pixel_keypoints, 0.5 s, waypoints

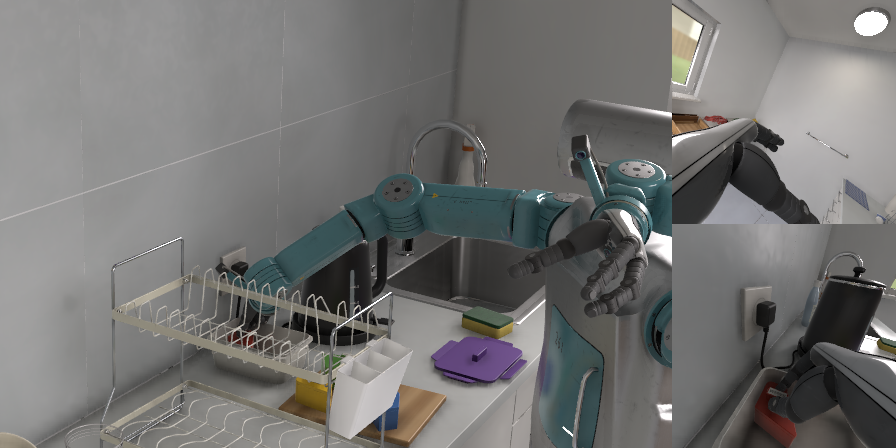R -177 206 2188, -49 71 50, 49 -25 84, 1, tips 16 35 124, 16 58 126, 7 45 63. L 216 58 1106, -83 43 -35, -45 -18 87, 96, tips 15 12 123, 21 -106 124, 4 -106 125. Base. Camera 956, 5 -95 -32

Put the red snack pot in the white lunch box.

R437580497405646496413639499t500496500i499504500m500500500 L805508500 B500500500
